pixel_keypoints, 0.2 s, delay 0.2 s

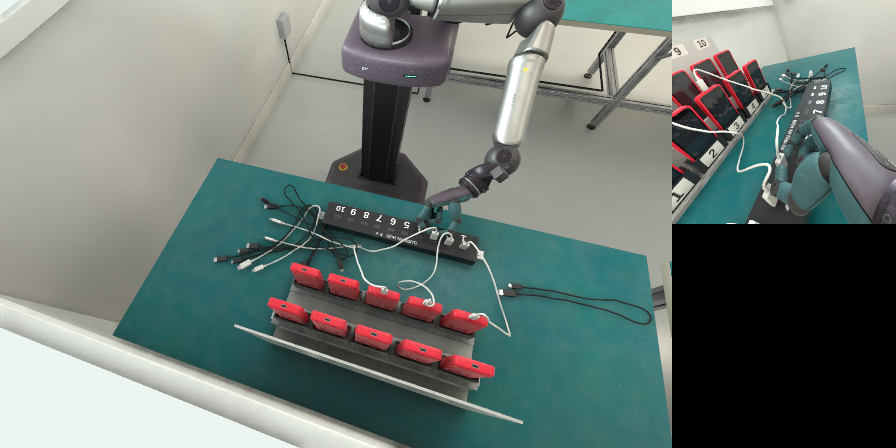R 241 31 760, -17 97 18, -97 -20 15, 5, tips 19 32 107, 18 59 109, 7 45 62, -10 43 55, -22 42 51. Base. Camera 754, -6 -45 -89

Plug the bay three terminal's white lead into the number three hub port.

R608447499601519500594517498t500509495i502492496m500500500r500500500l500500501 B500500500
